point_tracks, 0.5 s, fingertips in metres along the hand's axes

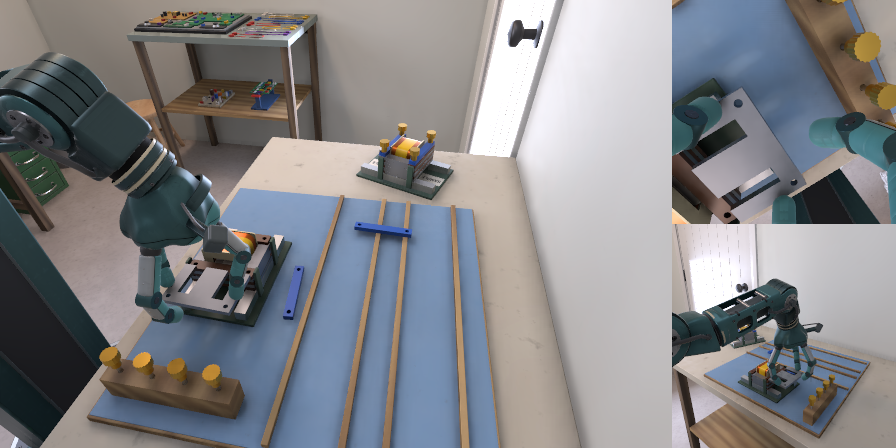R -178 88 471, -2 87 48, -96 13 -26, 75, tips 0 -55 152, 24 14 149, -48 28 153. Base. Camera 455, -3 -77 -64
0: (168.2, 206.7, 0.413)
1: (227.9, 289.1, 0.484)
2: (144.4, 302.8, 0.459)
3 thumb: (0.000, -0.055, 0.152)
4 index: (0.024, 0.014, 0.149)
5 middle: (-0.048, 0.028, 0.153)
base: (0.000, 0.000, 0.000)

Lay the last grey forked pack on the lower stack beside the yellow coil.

0: (170.6, 203.8, 0.421)
1: (222.6, 286.5, 0.489)
2: (153.8, 297.3, 0.469)
3 thumb: (0.000, -0.033, 0.150)
5 middle: (-0.023, 0.011, 0.148)
